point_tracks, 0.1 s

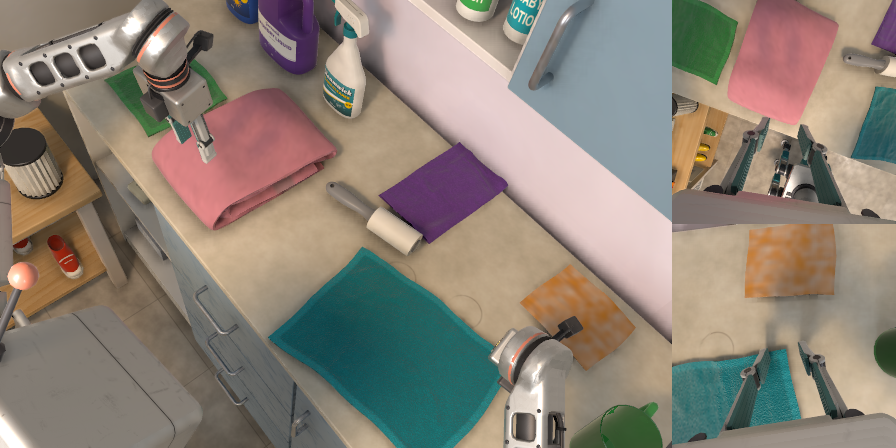R 319 247 1082, 18 22 96, 76 59 -28, 50. L -242 -140 1049, 1 43 90, 76 58 -29, 50. Camera 1050, 8 -52 -85
0: (522.8, 362.3, 0.967)
1: (498.9, 349.7, 1.092)
2: (532.1, 375.4, 1.072)
10: (177.3, 98.2, 0.941)
11: (208.2, 152.6, 1.039)
12: (180.0, 130.4, 1.059)

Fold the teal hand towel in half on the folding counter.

0: (521.2, 363.8, 0.973)
1: (497.6, 351.1, 1.098)
2: (530.6, 376.6, 1.078)
